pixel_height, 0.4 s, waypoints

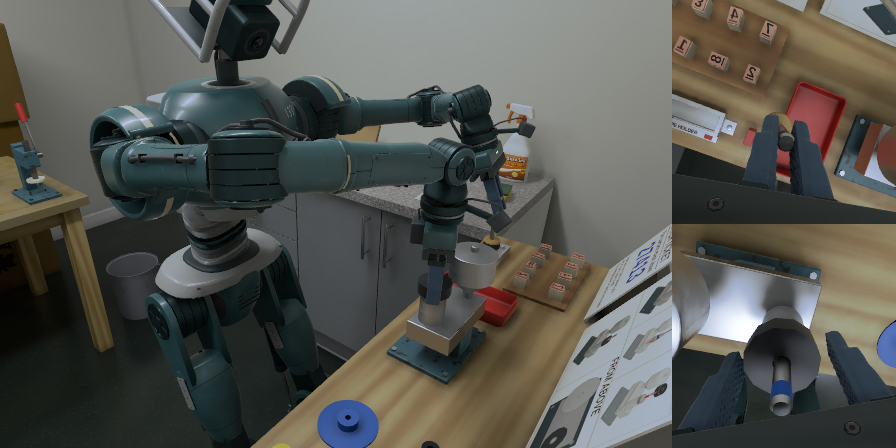R 164 417 642, 0 100 0, -23 0 -97, 67. L 327 366 851, 34 92 -19, -49 1 -87, 11. Base. Camera 573, 0 43 90, 100 -1 0

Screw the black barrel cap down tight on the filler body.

R433283156500394500500 L498205207500500500489 B500500500
